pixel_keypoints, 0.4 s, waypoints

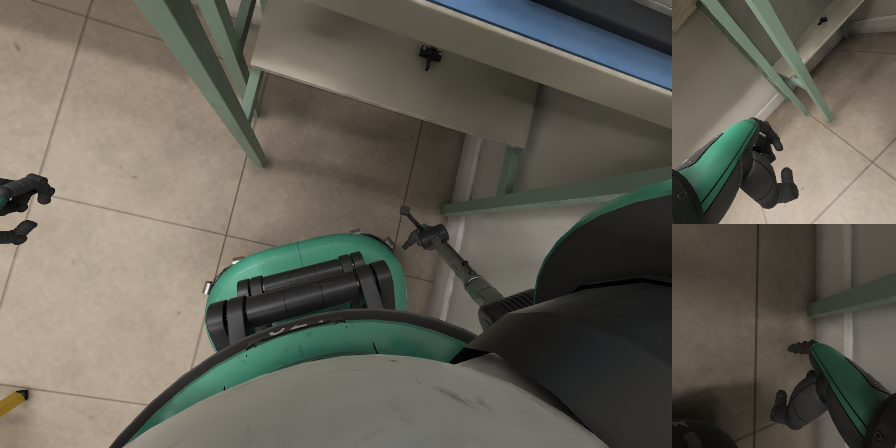R 253 63 900, -33 46 82, 69 -48 54, 88, tips 17 28 107, 23 120 117, 3 140 113, -9 40 66, -21 39 60. L -460 -18 406, -13 2 99, -45 89 -7, 16, tips 17 -25 106, 17 -69 108, 7 -44 74, -10 -40 66, -21 -39 59. Base. Head -15 59. Camera 942, 13 -2 -99

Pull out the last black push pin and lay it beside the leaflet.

R601508437570545445584521443t499501500i498502499m503497502r500500500l500500500 L120471500203494501213468500t500500500i500500500m500500499r500500500l500500500
